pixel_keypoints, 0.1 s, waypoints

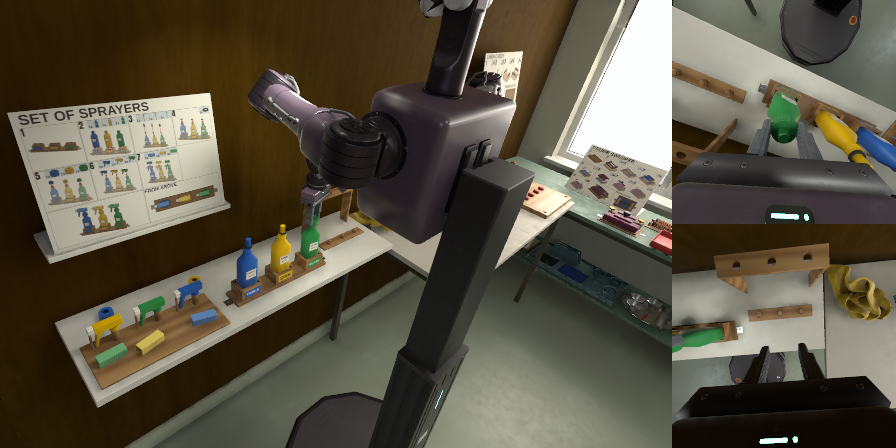R 106 -127 1424, -26 74 62, 71 -29 64, 40. L -75 -17 1320, -13 84 53, -46 43 -78, 35. Base. Camera 1691, 13 -84 -53

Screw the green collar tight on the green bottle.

R540402500523448500535442500 L480442500470492509482490491 B500500500
